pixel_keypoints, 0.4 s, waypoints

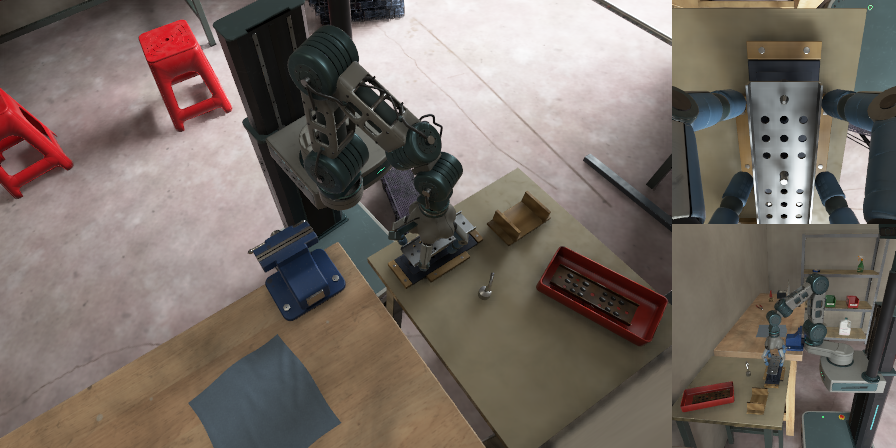R 215 47 1042, 10 52 85, 23 -84 48, 92, tips 0 -56 156, 56 0 157, 0 55 157, -56 0 157. Base. Camera 1874, -10 -52 -85

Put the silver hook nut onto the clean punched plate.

R597478470589549475595492471t500511501i489500500m500489500r510500500
